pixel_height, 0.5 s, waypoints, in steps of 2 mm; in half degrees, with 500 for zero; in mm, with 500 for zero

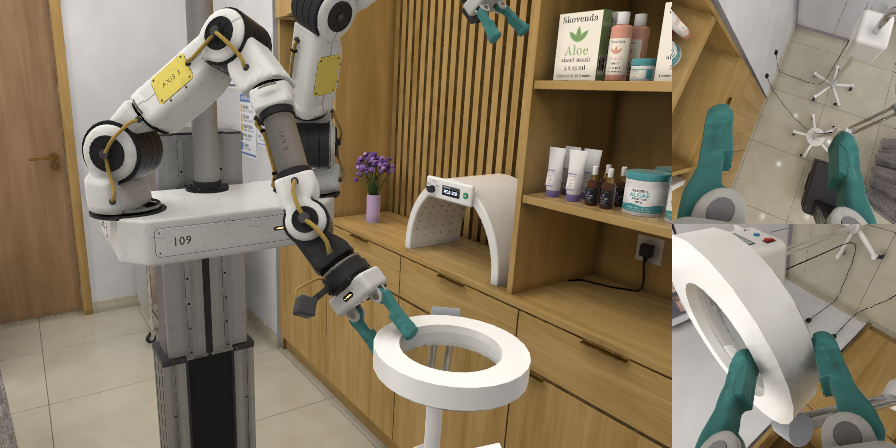R 79 328 660, 59 69 -41, -58 72 38, 41. L 320 -94 1074, 51 76 -41, -77 20 -60, 72. Camera 1520, 0 25 97, 100 -1 0

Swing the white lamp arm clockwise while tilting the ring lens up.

R376333596503512501460 L507031807500500500500
